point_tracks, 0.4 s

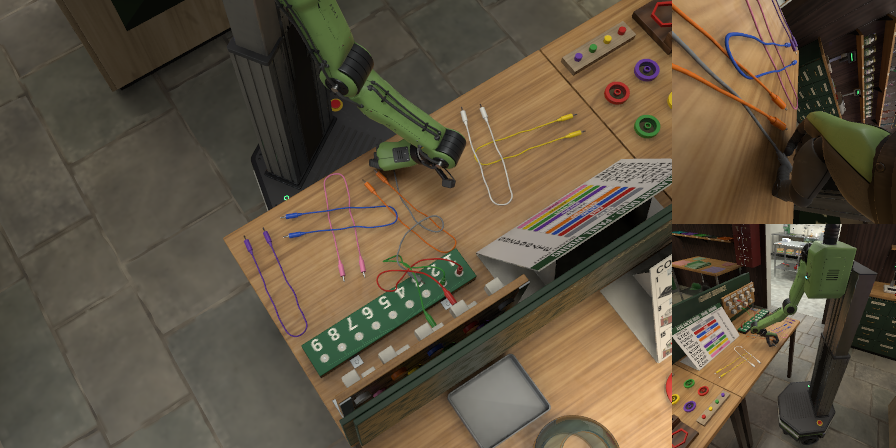R 130 -162 1873, -6 -17 98, -98 19 -2, 8, tips 17 31 106, 18 64 107, 6 43 74, -10 40 67. Base. Camera 2512, -6 -36 -93
0: (395.5, 160.4, 1.755)
1: (394.6, 154.6, 1.873)
2: (383.2, 156.8, 1.873)
3: (0.017, 0.031, 0.106)
4: (0.018, 0.064, 0.107)
5: (0.006, 0.043, 0.074)
6: (-0.010, 0.040, 0.067)
base: (0.000, 0.000, 0.000)

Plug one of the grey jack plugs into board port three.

0: (395.9, 161.2, 1.758)
1: (393.4, 155.6, 1.876)
2: (385.1, 157.2, 1.876)
3: (0.018, 0.036, 0.106)
4: (0.019, 0.058, 0.107)
5: (0.006, 0.044, 0.075)
